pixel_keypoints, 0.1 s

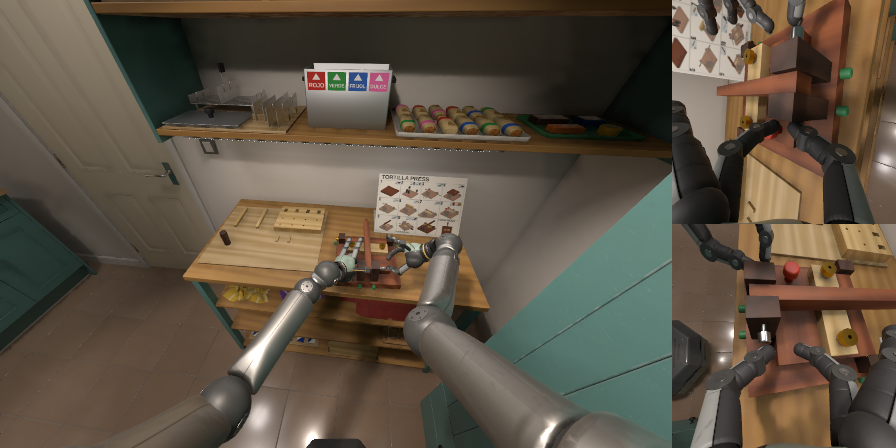R 212 151 875, -64 36 68, 13 -82 56, 22, tips 0 -20 145, 23 102 129, 0 19 147, -23 102 129. L 72 160 863, 42 6 90, -5 100 -5, 8, tips 0 13 145, 23 -103 129, 0 -12 146, -23 -101 131. Base. Head 0 41. Camera 811, 0 -75 -66

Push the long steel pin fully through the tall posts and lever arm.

R578544501551561504551551497t500500500i500499501m500500500r500500500 L505566500517568500518553500t500500500i500500500m500500500r500497497 B500500500
